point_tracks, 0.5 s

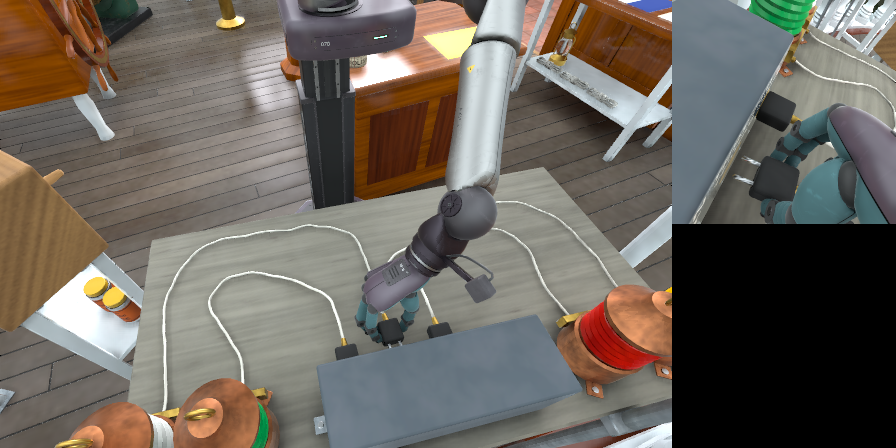R 88 176 570, 8 79 61, -98 18 -10, 30, tips 14 22 125, 24 66 126, 7 67 126, -10 43 56, -22 42 51. Base. Camera 1477, -4 -62 -78
0: (388.5, 278.7, 0.497)
1: (401.8, 325.1, 0.573)
2: (373.2, 331.3, 0.568)
3: (0.014, 0.022, 0.125)
4: (0.024, 0.066, 0.126)
5: (0.007, 0.067, 0.126)
6: (-0.010, 0.043, 0.056)
7: (-0.022, 0.042, 0.051)
base: (0.000, 0.000, 0.000)

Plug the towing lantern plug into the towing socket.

0: (393.5, 290.2, 0.484)
1: (402.5, 336.6, 0.559)
2: (382.1, 340.8, 0.557)
3: (0.018, 0.055, 0.114)
4: (0.021, 0.049, 0.121)
5: (0.006, 0.052, 0.120)
7: (-0.021, 0.041, 0.051)
